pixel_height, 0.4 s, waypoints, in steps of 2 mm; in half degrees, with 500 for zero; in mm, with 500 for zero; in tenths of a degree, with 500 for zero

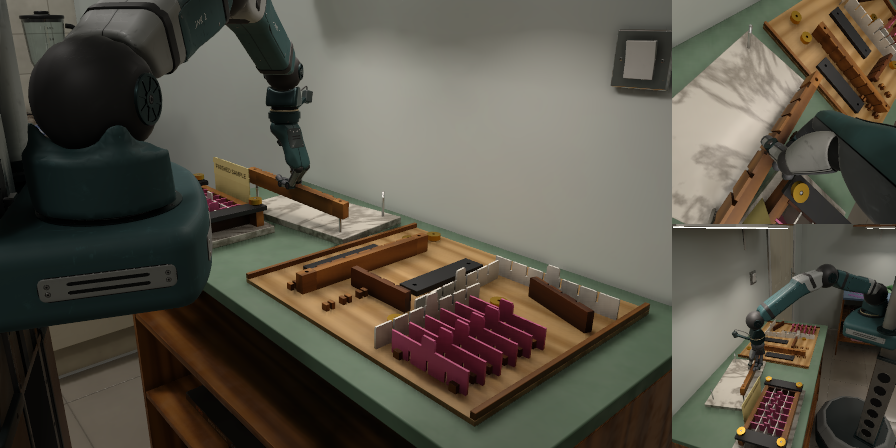R -118 331 1226, -40 81 42, 52 58 -63, 0, tips 48 58 112, 20 44 117, 5 40 110. Base. Camera 1254, 0 33 94, 100 1 0

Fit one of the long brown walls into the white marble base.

R281173471500500500500t492504500i500496497m500500500 B500500500
